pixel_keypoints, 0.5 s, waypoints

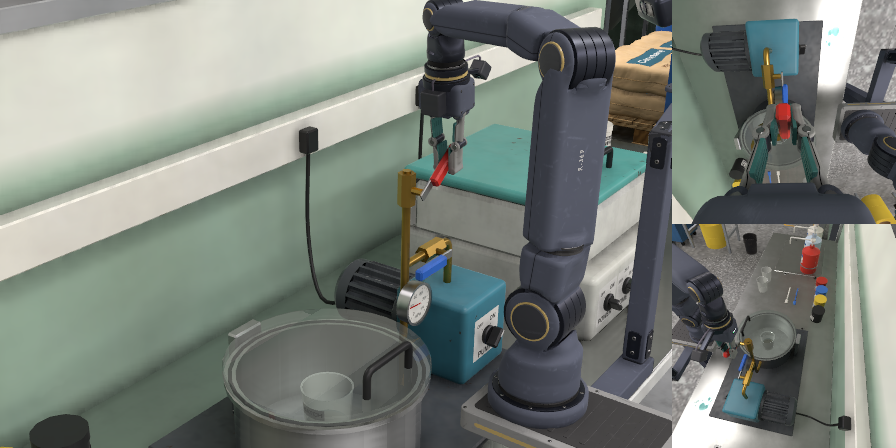R 172 -96 1468, 8 88 47, 79 24 -57, 14. Camera 1716, -1 -92 -39

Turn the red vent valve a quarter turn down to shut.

R628312537606423512622429514
